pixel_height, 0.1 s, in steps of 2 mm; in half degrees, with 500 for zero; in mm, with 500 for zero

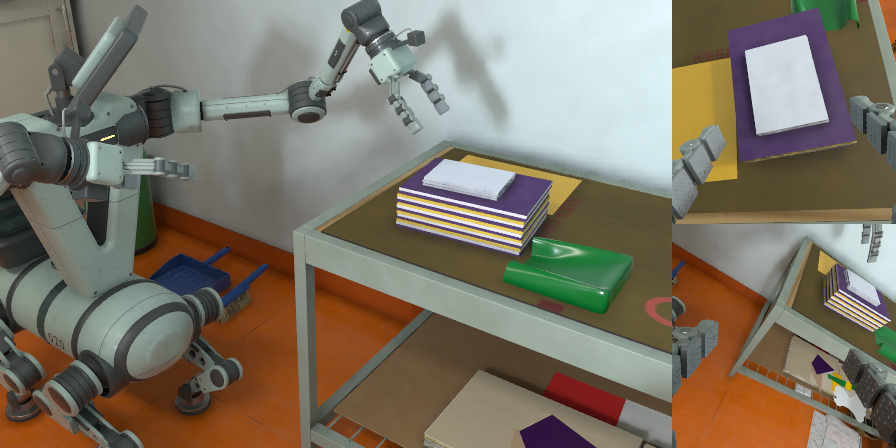R -265 422 963, 53 46 71, 85 -29 -44, 116. L 183 437 1265, 56 77 -33, -51 0 -86, 116. Camera 1275, 0 46 89, 100 1 0

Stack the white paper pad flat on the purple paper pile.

done
